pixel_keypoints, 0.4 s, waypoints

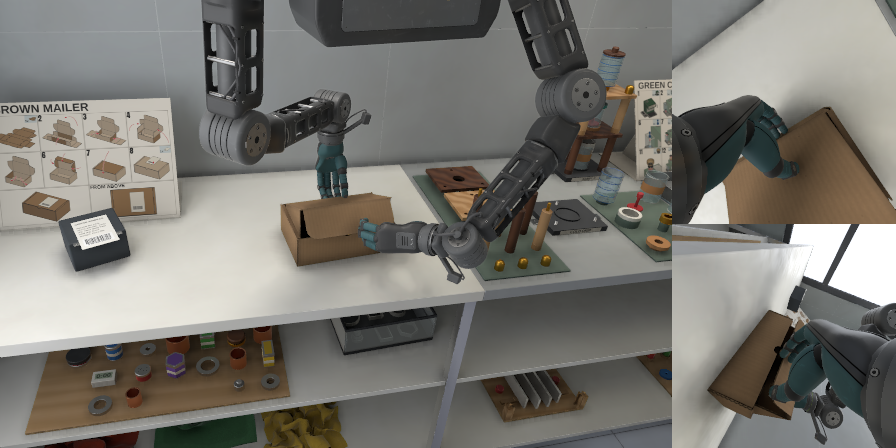R 99 16 1196, -25 -27 93, -97 12 -22, 50, tips 15 14 125, 21 79 125, 4 79 125, -12 80 122. L 11 -70 1337, 19 97 -11, 29 -17 -94, 51, tips 15 -14 124, 21 -80 125, 4 -80 125, -12 -80 122. Base. Camera 762, 5 -83 -55

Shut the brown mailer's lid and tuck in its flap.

R561521502558494503525500501t500501500i500500500m500500500r500500500 L492390513507449505500462499t500499500i500501500m500501500r500500500 B500500500
